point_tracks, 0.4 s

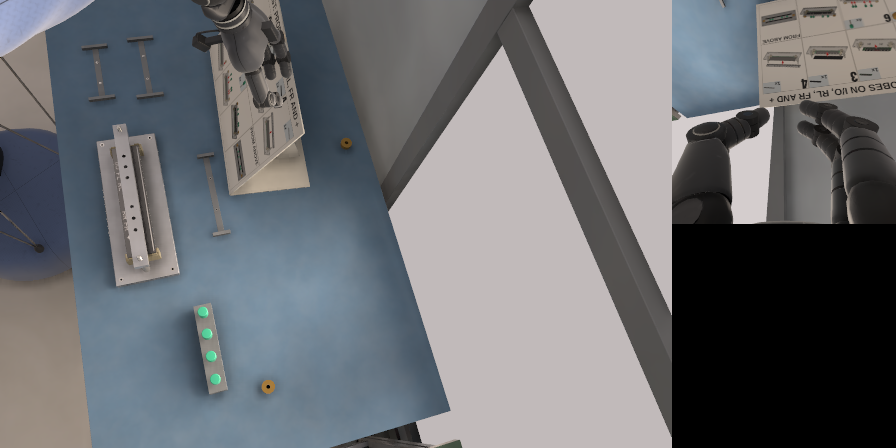R -109 -253 946, 24 31 92, 2 -95 32, 38, tips 0 -31 176, 15 29 178, -15 30 178. Base. Camera 2002, 16 -34 -93
0: (248.6, 41.2, 0.836)
1: (274.0, 97.0, 0.937)
2: (275.8, 69.5, 0.955)
3: (0.000, -0.031, 0.176)
4: (0.015, 0.029, 0.178)
5: (-0.015, 0.030, 0.178)
base: (0.000, 0.000, 0.000)

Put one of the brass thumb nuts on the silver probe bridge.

0: (310.5, 35.7, 0.884)
1: (336.0, 86.2, 0.983)
2: (326.0, 63.5, 1.005)
3: (0.000, -0.030, 0.176)
5: (-0.015, 0.029, 0.178)
